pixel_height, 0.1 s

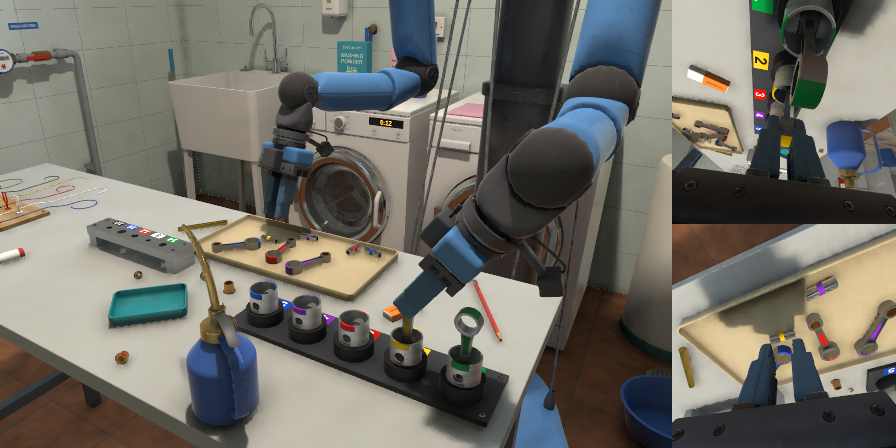R -115 377 939, -20 94 -26, 75 -2 -66, 20. L 89 332 542, -49 82 29, -52 -1 -86, 14. Base. Camera 441, 0 40 92, 100 0 0

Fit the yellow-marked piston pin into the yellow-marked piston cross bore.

R277210066504525494500 L411299109500500500486 B500500500
